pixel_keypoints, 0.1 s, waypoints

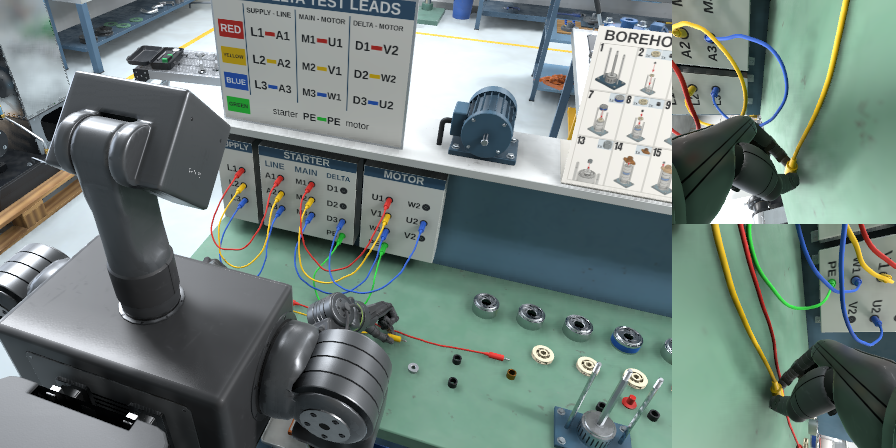R 117 242 1129, 61 72 34, 31 -61 73, 1, tips 12 30 104, 13 50 106, 5 37 54, -8 33 49, -18 33 44. L -311 147 1238, -61 45 65, -33 60 -72, 1, tips 12 -29 104, 13 -49 106, 6 -37 54, -8 -34 49, -18 -33 44. Base. Camera 889, 2 -79 -61

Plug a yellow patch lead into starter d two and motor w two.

R517596452554645471554636466t501506498i501489497m500501500r499502500l500500499 L401556451378579469382572464t501495499i501506498m500499501r500499498l500499499 B500500500
